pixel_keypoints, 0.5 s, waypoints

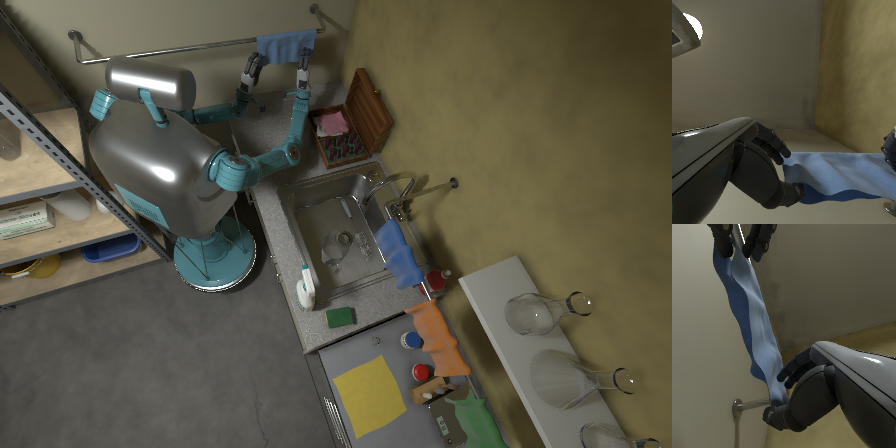R -123 -702 1366, 20 -98 1, 9 1 -100, 39, tips 15 20 125, 21 74 125, 4 74 125. L -299 -645 1298, 49 -87 -4, -3 -7 100, 39, tips 15 -20 124, 21 -74 125, 4 -74 125. Base. Camera 1278, 15 -39 -91

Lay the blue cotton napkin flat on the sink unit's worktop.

R464289504469250491469246518t502523495i499484497m500489498 L409296505425258491423254518t502476495i499516497m500510498 B500500500
